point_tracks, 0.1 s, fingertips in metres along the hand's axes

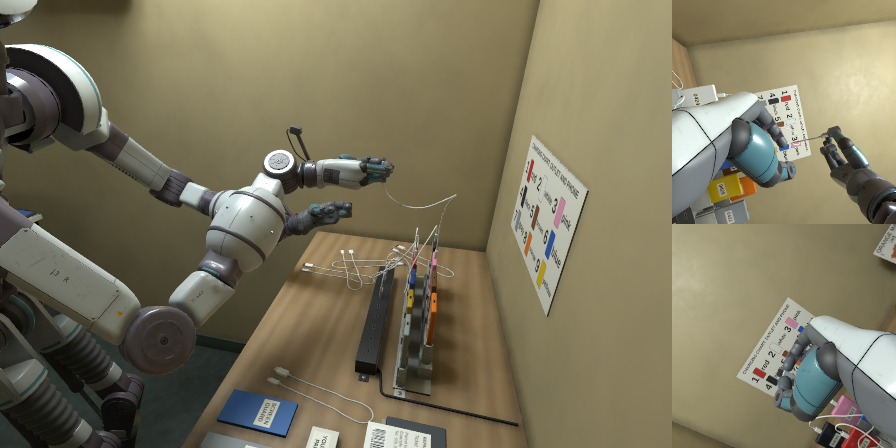R 121 -142 928, 86 -20 48, 52 38 -77, 2, tips 25 42 134, 27 73 135, 8 56 79. L 7 -40 1045, 37 -5 -93, -91 17 -37, 14, tips 21 -34 153, 23 -82 155, 9 -55 92. Base. Camera 718, 2 -90 -44
0: (342.9, 170.7, 0.871)
1: (382.3, 162.8, 0.937)
2: (387.9, 165.2, 0.920)
3 thumb: (0.025, 0.042, 0.134)
4 index: (0.027, 0.073, 0.135)
5 middle: (0.008, 0.056, 0.079)
10: (322.7, 211.5, 1.156)
11: (331.9, 209.1, 1.038)
12: (343.5, 207.1, 1.051)
13 thumb: (0.021, -0.034, 0.153)
14 index: (0.023, -0.082, 0.155)
15 middle: (0.009, -0.055, 0.092)
base: (0.000, 0.000, 0.000)

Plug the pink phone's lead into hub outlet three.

0: (328.7, 183.1, 0.895)
1: (369.8, 175.3, 0.956)
2: (374.2, 177.7, 0.940)
3 thumb: (0.025, 0.050, 0.131)
4 index: (0.029, 0.064, 0.130)
10: (324.8, 219.7, 1.149)
11: (333.3, 206.6, 1.035)
12: (344.9, 205.5, 1.049)
13 thumb: (0.022, -0.034, 0.153)
14 index: (0.023, -0.083, 0.155)
